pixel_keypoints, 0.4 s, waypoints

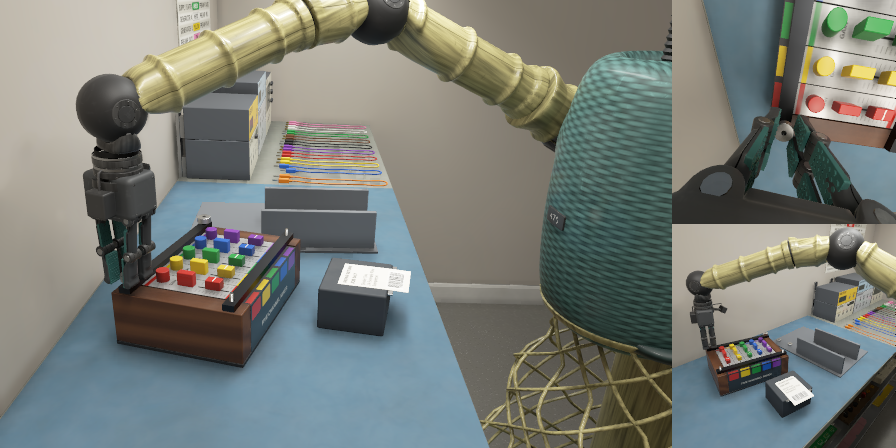R -301 64 821, -5 92 38, 93 18 -32, 20. Base. Camera 511, 4 -92 -38

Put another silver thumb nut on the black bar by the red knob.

R285447501273568481312561519 B500500500
